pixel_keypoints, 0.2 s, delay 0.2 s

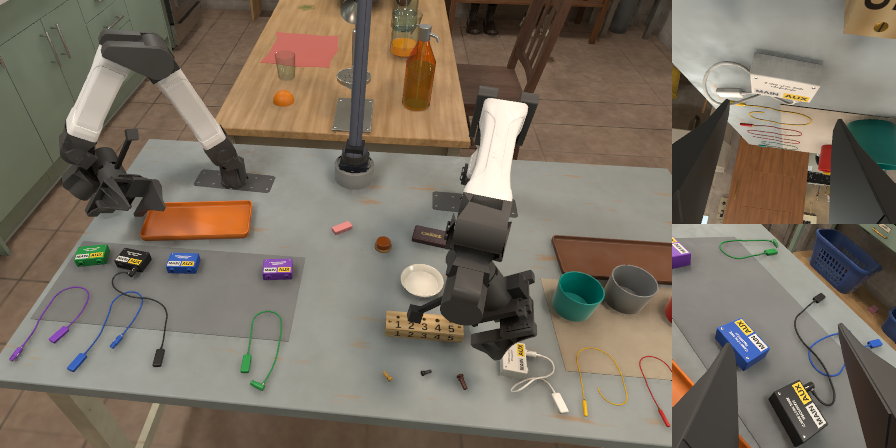R -385 -38 962, 55 73 -39, -59 1 -81, 75. L 269 189 807, 60 68 41, 26 -66 71, 75. Camera 755, 0 -73 -69

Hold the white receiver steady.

L626609501661641503660710502
